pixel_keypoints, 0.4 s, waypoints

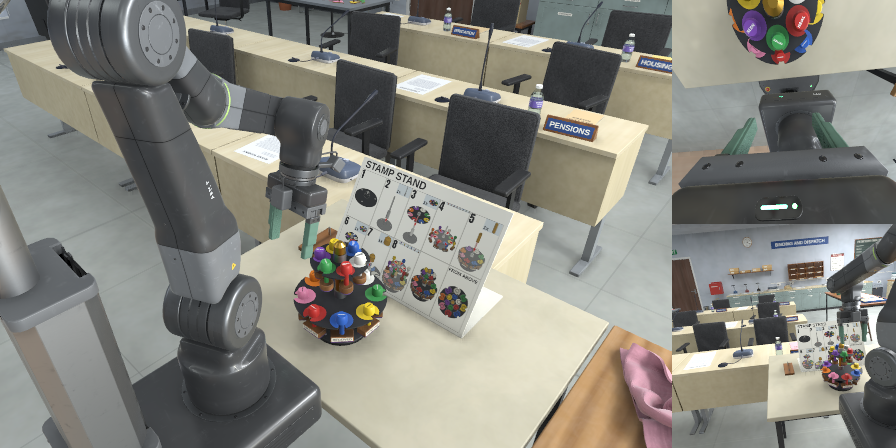R -85 33 935, -14 91 40, 72 37 -59, 80. Base. Camera 850, -2 -83 -55

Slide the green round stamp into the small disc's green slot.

R459433496434510496470541496 B500500500
